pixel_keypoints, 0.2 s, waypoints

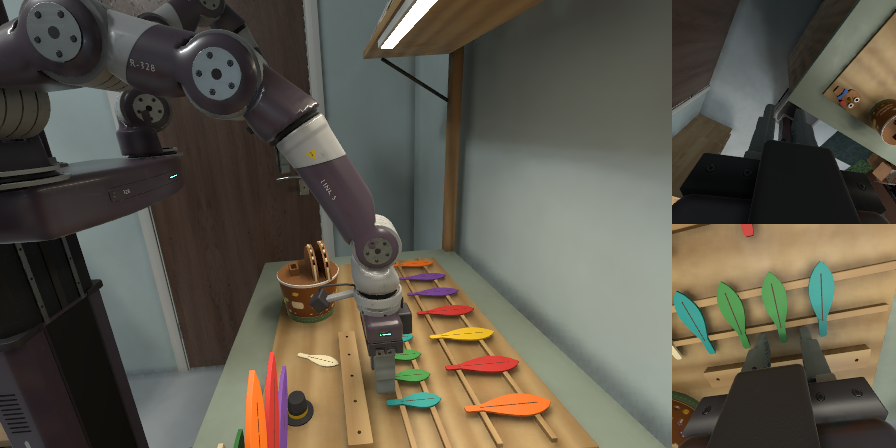R 72 236 505, 9 95 30, 5 29 -95, 40. L -167 -177 1020, 7 95 30, 43 24 -87, 24. Base. Camera 413, -6 -95 -30

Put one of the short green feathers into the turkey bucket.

R541622499544713464546727539 L443359500449417500445416500 B500500500
